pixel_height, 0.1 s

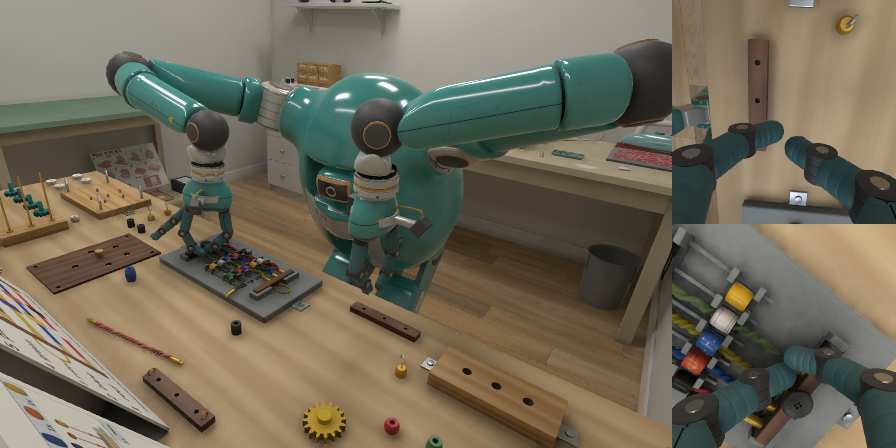R -238 402 734, -8 100 -3, -100 -8 -4, 40, tips 0 -1 141, 12 8 143, -12 103 128. L 67 341 539, 4 100 6, -61 7 -79, 48, tips 0 9 145, 12 -9 146, -12 -103 128. Base. Camera 434, 2 42 91, 100 -4 0

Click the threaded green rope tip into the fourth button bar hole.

R204247031501501501485t500517487i500482491m500500500 L369280093500500500501t500500500i500500500m500500500 B500500500
